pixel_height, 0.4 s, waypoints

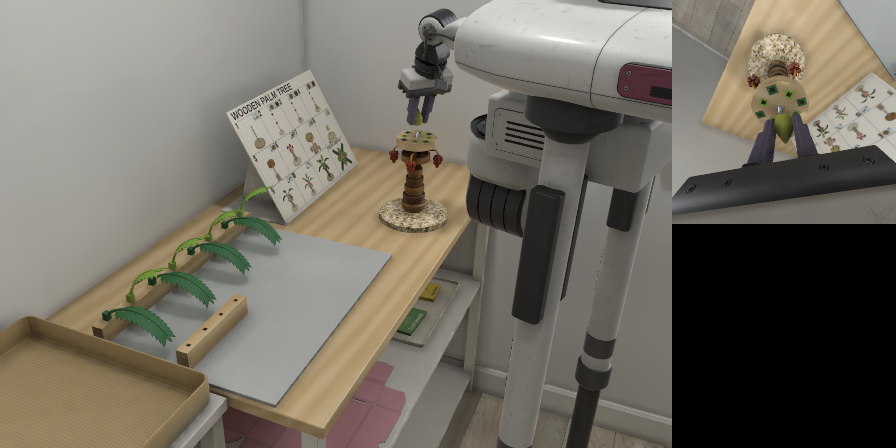R 182 515 1511, -12 96 25, -91 -1 -42, 25. Base. Camera 774, 0 46 89, 100 1 0

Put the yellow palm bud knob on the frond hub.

R418115261500500500475
